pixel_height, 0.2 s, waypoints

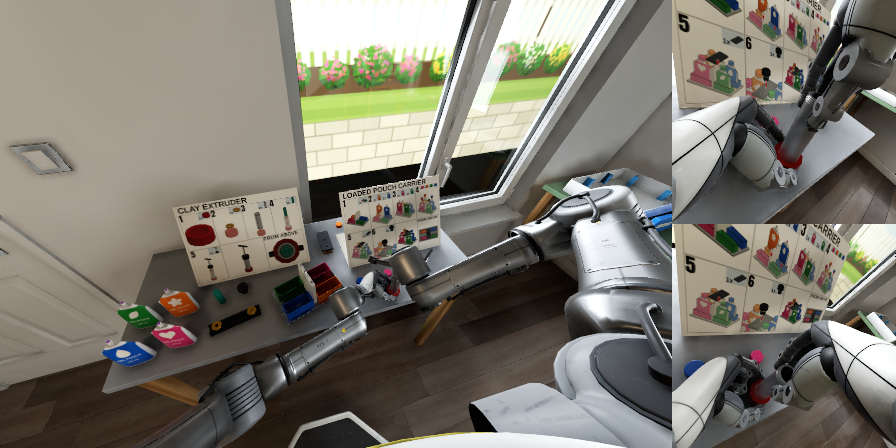R 204 642 420, -2 100 0, 48 1 88, 22, tips 15 30 134, 26 68 135, 7 70 135, -11 47 60. L 202 727 421, 82 57 -3, -3 0 -100, 26, tips 14 -20 134, 16 -75 136, 7 -48 68, -11 -47 60. Camera 744, 0 69 72, 100 0 0

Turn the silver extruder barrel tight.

R396275102500540498485t500515496i499494498m500493498r500500500 L391288017500500500485t502481497i503521494m500500500r500500500
